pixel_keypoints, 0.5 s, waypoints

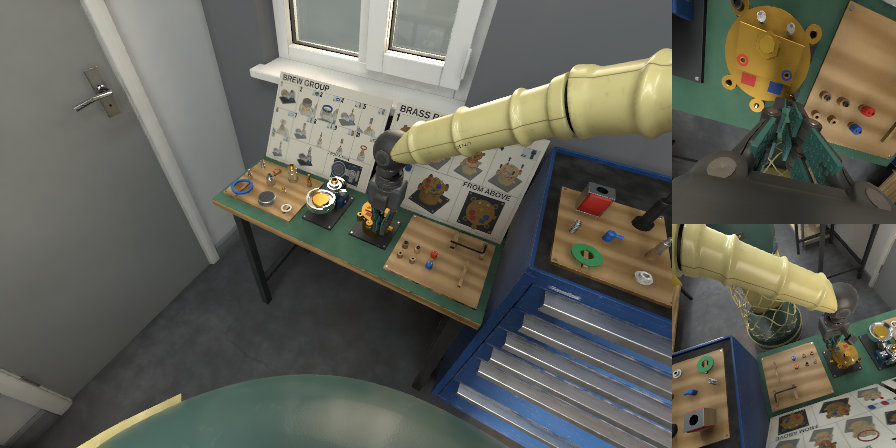R 122 -1 854, 0 68 74, 88 35 -32, 8. Camera 1473, 0 -67 -74

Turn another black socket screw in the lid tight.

R551447499538493502552502497
